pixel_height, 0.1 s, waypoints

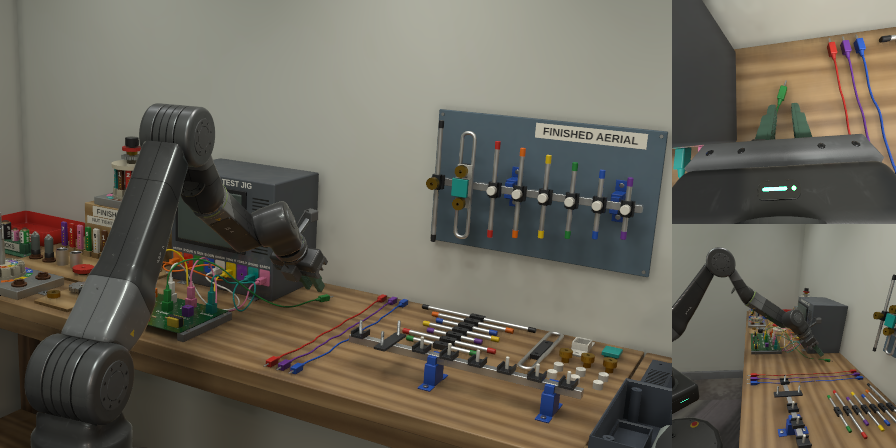R -24 591 1846, 36 74 57, 85 0 -53, 21. Base. Camera 644, 1 24 97, 100 -4 0

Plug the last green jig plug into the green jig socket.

R319288032500514500506 B500500500
